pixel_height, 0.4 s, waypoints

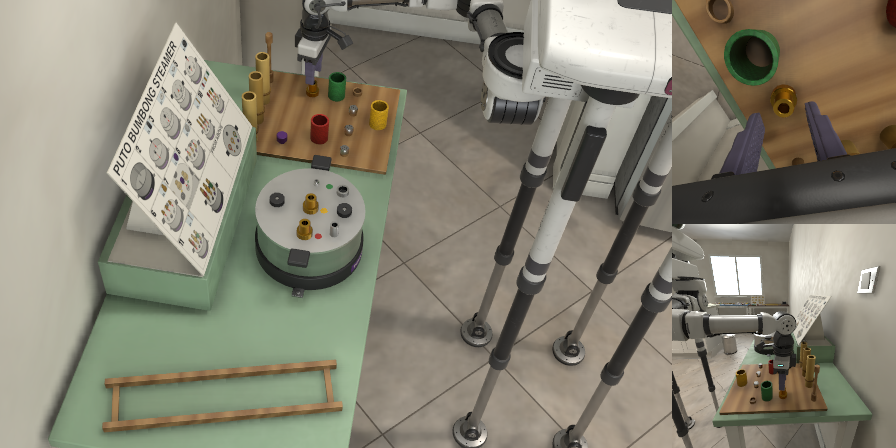R 14 1402 1623, 0 100 0, -32 0 -95, 42. Base. Camera 1481, 4 77 63, 100 -5 0

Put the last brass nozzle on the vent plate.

R312083041500500501500 B500500500
